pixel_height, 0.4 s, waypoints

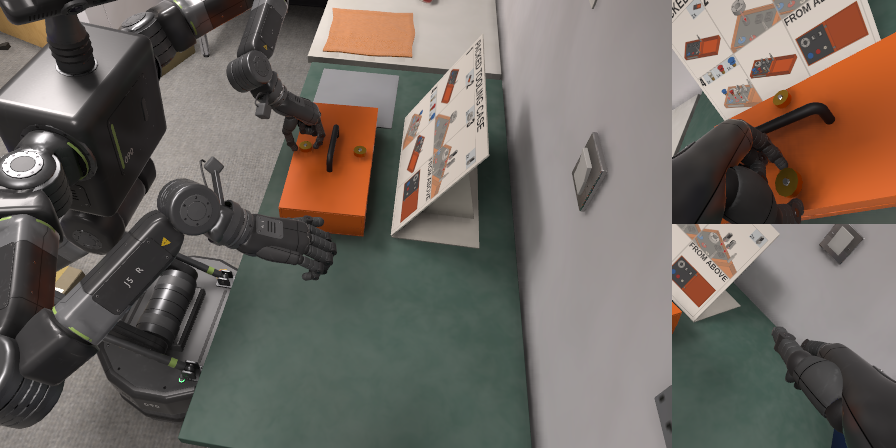R -62 670 475, 17 99 1, 98 -17 9, 0, tips 64 96 79, 23 77 104, 5 80 110, -13 75 105, -31 66 89. L -70 773 890, 0 100 -1, -99 -1 -16, 20, tips 14 -23 124, 15 -72 125, 6 -45 63, -10 -43 56, -22 -42 51. Base. Camera 862, 0 77 64, 100 0 0

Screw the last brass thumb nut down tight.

R296265192t499500500i500500500m500500500r500500500l500500500 L304145088502437500492t501497501i500508501m500501511r500503510l501503509 B500500500
